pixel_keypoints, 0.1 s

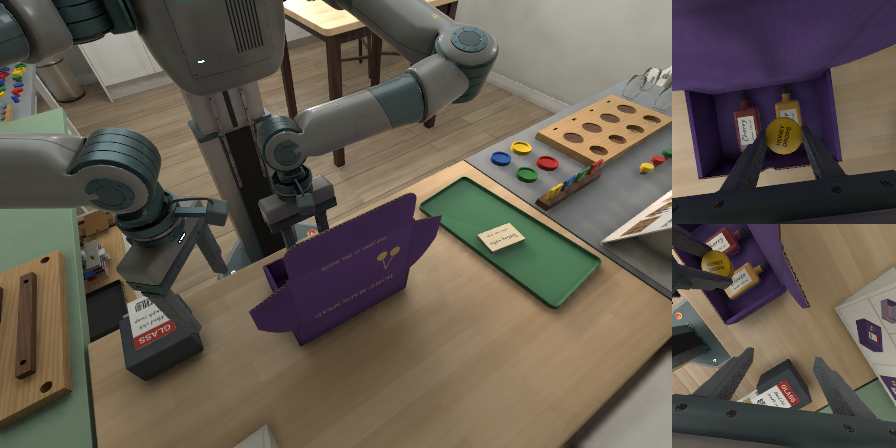R -212 115 538, 6 66 75, -17 75 -64, 95. L -48 70 680, 14 76 64, -87 41 -29, 54. Base. Camera 674, -5 -66 -75

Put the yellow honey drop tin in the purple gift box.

R339537500384560500354653500 L459486494457565495485544491 B500500500
